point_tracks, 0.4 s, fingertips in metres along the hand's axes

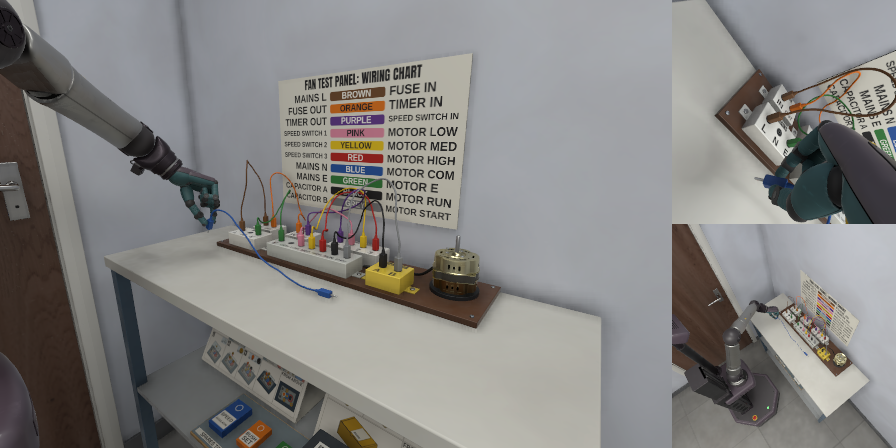R -318 -12 838, 30 95 4, 62 -23 75, 1, tips 15 35 125, 16 58 126, 7 45 63, -10 43 56, -22 42 51. Base. Camera 302, 0 -97 -25
0: (192.1, 172.1, 0.833)
1: (203.6, 219.3, 0.830)
2: (211.1, 217.4, 0.846)
3 thumb: (0.015, 0.035, 0.125)
4 index: (0.016, 0.058, 0.126)
5 middle: (0.007, 0.045, 0.063)
6 ring: (-0.010, 0.043, 0.056)
7 little: (-0.022, 0.042, 0.051)
base: (0.000, 0.000, 0.000)

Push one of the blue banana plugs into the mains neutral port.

0: (219.4, 171.3, 0.935)
1: (239.1, 205.0, 0.900)
2: (245.1, 203.6, 0.915)
3 thumb: (0.016, 0.048, 0.120)
4 index: (0.018, 0.046, 0.121)
7 little: (-0.021, 0.042, 0.051)
